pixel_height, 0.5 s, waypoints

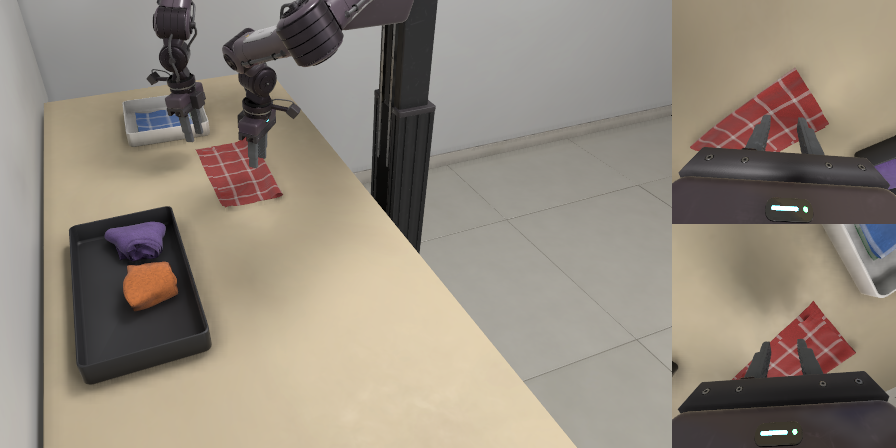R -372 714 1362, 8 100 -2, 32 0 95, 38. L -190 712 1230, -8 100 3, -32 0 -95, 38. Base. Camera 803, 0 60 80, 100 0 0

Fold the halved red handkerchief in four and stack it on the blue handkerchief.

R202151064500438491503 L266148066500438504502 B500500500
